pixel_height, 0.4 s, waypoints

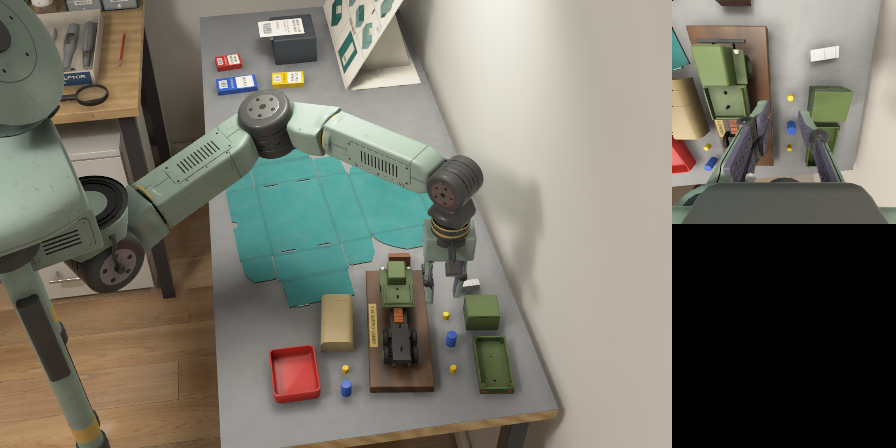R 171 1094 965, 0 100 0, 100 0 0, 37. Base. Camera 1183, -1 69 72, 100 2 0

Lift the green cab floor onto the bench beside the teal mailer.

R403274113500500500533 B500500500
